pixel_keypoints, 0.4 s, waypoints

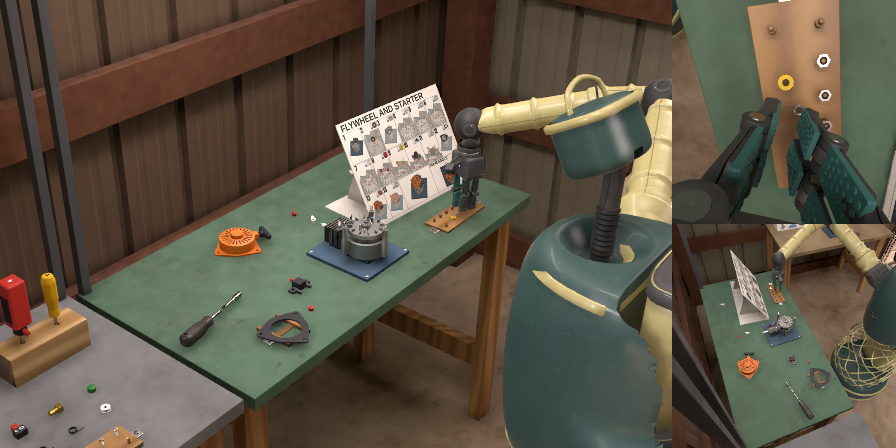R 352 -62 2555, -1 87 50, -45 -45 77, 19. Base. Camera 1279, 0 -86 -50

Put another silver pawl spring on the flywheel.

R630407499633468502620464496 B500500500
